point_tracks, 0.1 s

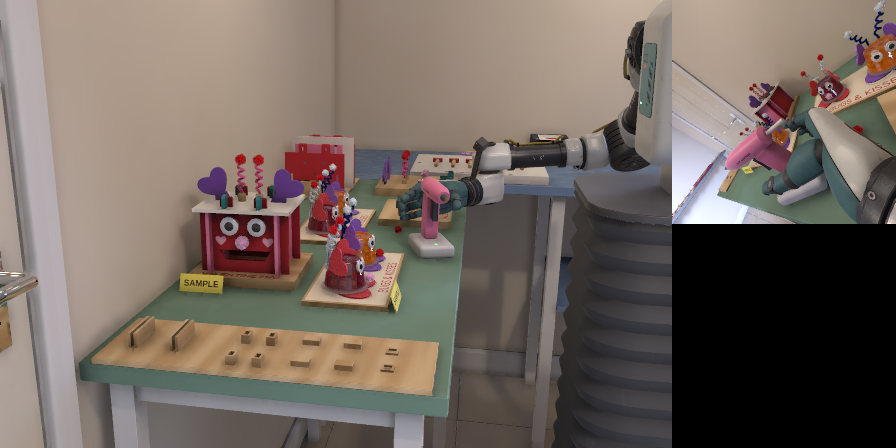R 188 -42 1445, -23 33 -92, -97 -9 21, 92, tips 15 -7 124, 21 98 127, 4 102 125, -12 102 122, -28 101 104. Base. Camera 434, 0 -96 -27
0: (435.3, 185.1, 1.555)
1: (457.3, 204.3, 1.433)
2: (401.2, 199.5, 1.457)
3: (0.015, -0.007, 0.124)
4: (0.021, 0.098, 0.127)
5: (0.004, 0.102, 0.125)
6: (-0.012, 0.102, 0.122)
7: (-0.028, 0.101, 0.104)
base: (0.000, 0.000, 0.000)

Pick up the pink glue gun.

0: (434.1, 192.1, 1.521)
1: (452.9, 212.1, 1.400)
2: (402.1, 207.7, 1.422)
3: (0.015, -0.001, 0.125)
4: (0.021, 0.092, 0.126)
5: (0.004, 0.094, 0.125)
6: (-0.013, 0.094, 0.122)
7: (-0.028, 0.095, 0.107)
